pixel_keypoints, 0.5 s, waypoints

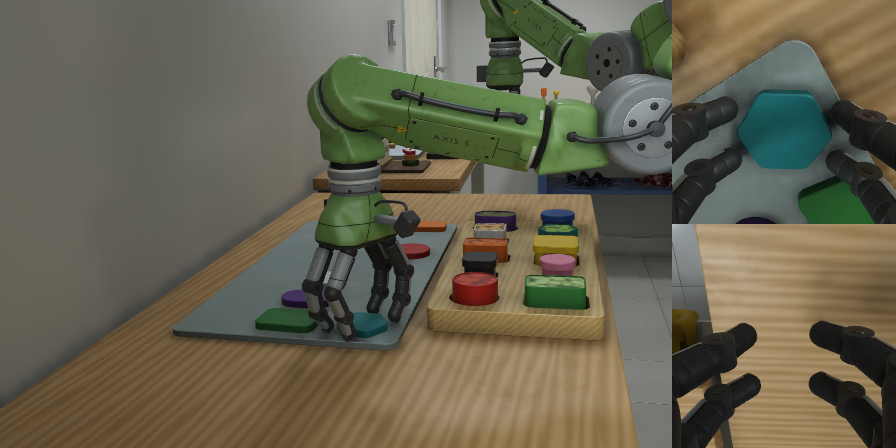R 330 -175 1474, 5 97 24, -27 25 -93, 31, tips 18 -24 147, 18 24 146, -18 24 146, -18 -24 146. L 30 107 881, 5 97 24, -76 20 -62, 56, tips 18 36 147, 18 -36 147, -18 -36 146, -18 37 147. Base. Camera 342, -5 -97 -24

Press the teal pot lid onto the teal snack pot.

R666273500667363502665368498t500500500i500500500m500499500r500500500 L519491502509648512538632492t500489499i500511499m500512499r500490499 B501500500
